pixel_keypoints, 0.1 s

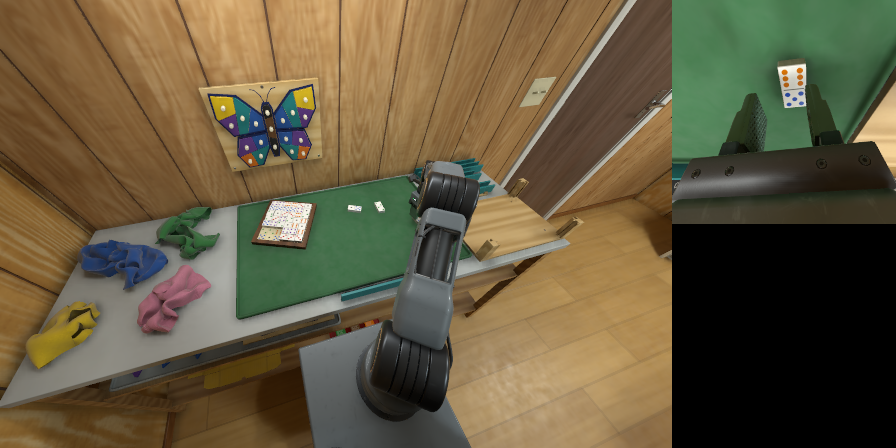R 329 -45 886, 1 68 73, 89 -34 30, 42. Base. Camera 689, 0 -67 -75

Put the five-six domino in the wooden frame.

R593447504577485507589479504 B500500500
